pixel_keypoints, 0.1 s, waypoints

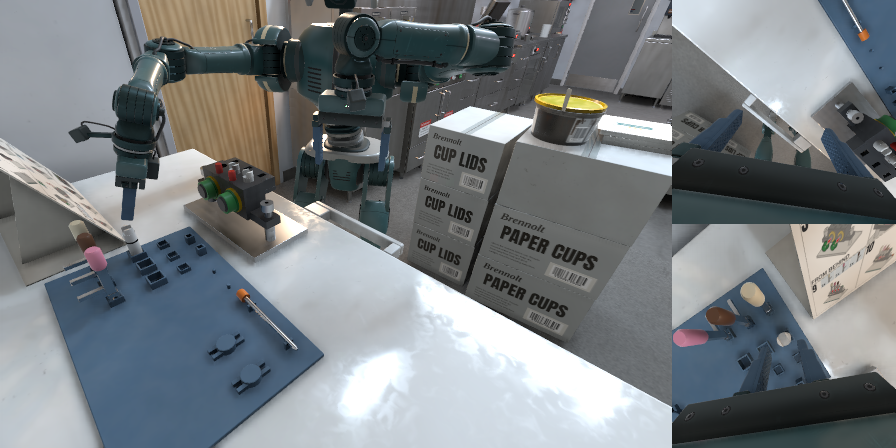R -419 -32 687, -33 85 42, -41 -53 74, 37. L 27 -122 649, -2 83 56, -98 -14 17, 110. Base. Camera 498, 2 -83 -56

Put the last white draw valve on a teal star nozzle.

R300396506293491501294467508 L516306501 B500500500
